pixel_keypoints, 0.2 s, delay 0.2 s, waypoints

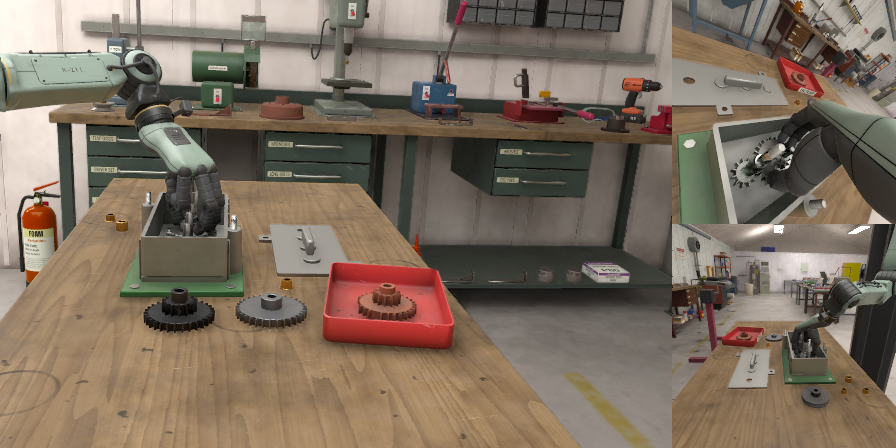R -246 -7 1153, -6 96 27, 76 21 -61, 50, tips 20 22 148, 31 91 150, 8 90 150, -13 49 77. Base. Camera 364, 6 -96 -26

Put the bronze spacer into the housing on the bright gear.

R355386500343485499367497501t500501500i500499500m500500500r500500503 B500500500
